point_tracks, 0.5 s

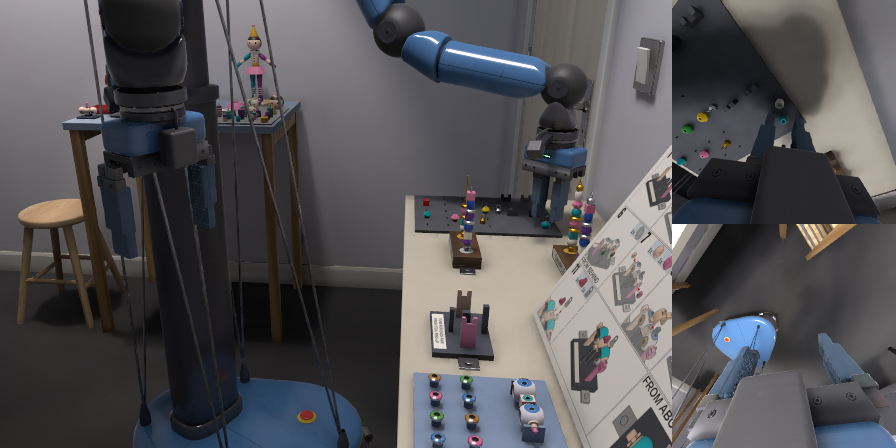R -184 6 648, 1 93 36, -61 29 -74, 94. L 381 -22 1074, 0 93 36, 62 28 -74, 26. Base. Camera 403, -1 -93 -36
0: (153.0, 118.5, 0.605)
1: (205.9, 214.0, 0.690)
2: (119.9, 244.9, 0.606)
10: (554.9, 145.7, 1.031)
11: (557.8, 214.4, 1.057)
12: (535.5, 207.7, 1.091)
base: (0.000, 0.000, 0.000)

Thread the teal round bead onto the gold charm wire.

0: (152.7, 118.3, 0.605)
1: (205.6, 213.8, 0.690)
2: (119.6, 244.7, 0.606)
10: (553.2, 156.4, 1.038)
11: (556.1, 224.4, 1.064)
12: (534.0, 217.4, 1.098)
